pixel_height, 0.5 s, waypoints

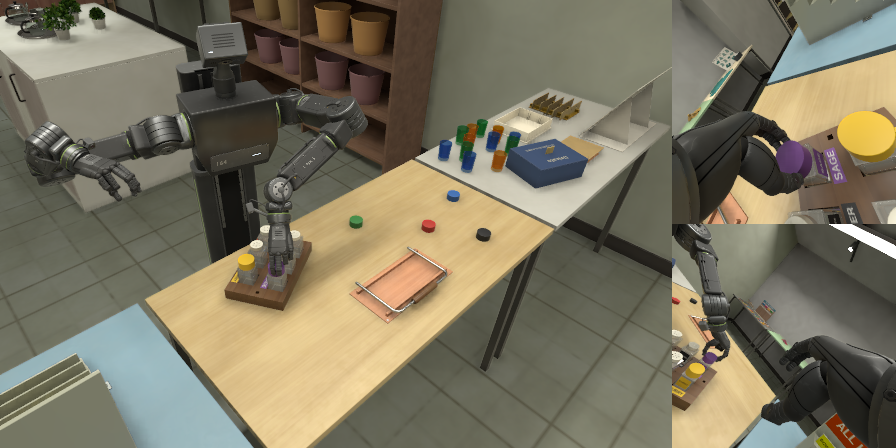R -471 617 894, 47 87 -18, 81 -50 -31, 55, tips 12 6 104, 20 73 105, 5 73 105, -8 34 55, -18 33 50. L -141 863 923, 1 100 0, -8 0 100, 36, tips 13 -14 104, 20 -63 105, 5 -62 104, -9 -33 53, -18 -33 48. Base. Camera 970, 1 61 79, 100 -2 0

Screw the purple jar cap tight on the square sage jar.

R125193353500500501499t500500500i500500500m500501500r500500499l500500500 L276266102499538500485t498482496i498511498m500508499r500500496l500500497 B500500500
